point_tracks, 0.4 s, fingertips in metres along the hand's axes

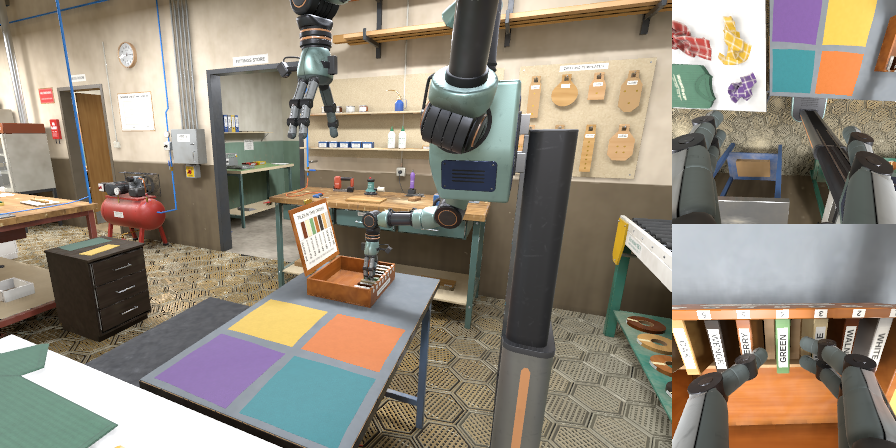R 148 211 1549, -1 98 22, -39 20 -90, 35, tips 0 -27 146, 12 26 147, -12 25 147. L -37 -184 728, 0 97 24, 44 -22 87, 126, tips 0 75 145, 12 -74 147, -12 -74 147. Base. Camera 1458, 0 -97 -24
0: (371.2, 245.8, 1.523)
1: (372.4, 271.2, 1.574)
2: (368.4, 275.5, 1.524)
3 thumb: (0.000, -0.027, 0.146)
4 index: (0.012, 0.026, 0.147)
5 middle: (-0.012, 0.025, 0.147)
10: (315.2, 64.0, 0.699)
11: (332.6, 129.6, 0.792)
12: (296.7, 129.4, 0.664)
13 thumb: (0.000, 0.075, 0.145)
14 index: (0.012, -0.074, 0.147)
15 middle: (-0.012, -0.074, 0.147)
base: (0.000, 0.000, 0.000)

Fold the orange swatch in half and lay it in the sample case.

0: (371.5, 238.8, 1.509)
1: (373.6, 264.4, 1.564)
2: (367.6, 269.2, 1.507)
3 thumb: (0.000, -0.032, 0.146)
4 index: (0.012, 0.031, 0.146)
5 middle: (-0.012, 0.032, 0.147)
10: (315.6, 63.9, 0.698)
11: (332.9, 129.6, 0.791)
12: (297.0, 129.3, 0.663)
